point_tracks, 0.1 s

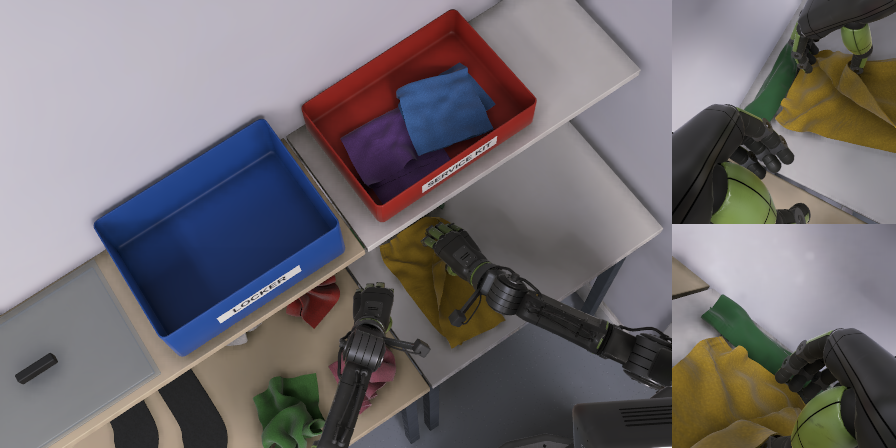R 213 62 1997, -21 -1 98, -60 -79 -13, 47, tips 15 16 125, 21 78 126, 4 78 125, -12 78 122, -27 80 110. L 98 182 1909, 11 27 96, -11 96 -26, 37, tips 15 -21 124, 21 -72 125, 4 -73 125, -13 -73 122, -28 -75 109. Base. Camera 1932, -10 -37 -92
0: (455.1, 254.4, 1.880)
1: (445.6, 264.7, 2.002)
2: (426.8, 239.7, 1.993)
3: (0.015, 0.016, 0.125)
4: (0.021, 0.078, 0.126)
5: (0.004, 0.078, 0.125)
6: (-0.012, 0.078, 0.122)
7: (-0.027, 0.080, 0.110)
10: (379.6, 301.9, 1.794)
11: (382.1, 327.2, 1.901)
12: (384.8, 299.5, 1.916)
13: (0.015, -0.021, 0.124)
14: (0.021, -0.072, 0.125)
15: (0.004, -0.073, 0.125)
16: (-0.013, -0.073, 0.122)
17: (-0.028, -0.075, 0.109)
base: (0.000, 0.000, 0.000)

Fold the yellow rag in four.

0: (456.3, 252.3, 1.878)
1: (446.7, 262.4, 2.000)
2: (428.4, 237.1, 1.991)
3: (0.015, 0.016, 0.124)
4: (0.021, 0.077, 0.125)
7: (-0.027, 0.081, 0.110)
10: (379.6, 301.9, 1.794)
11: (382.1, 327.2, 1.901)
12: (384.7, 299.5, 1.916)
17: (-0.027, -0.076, 0.109)
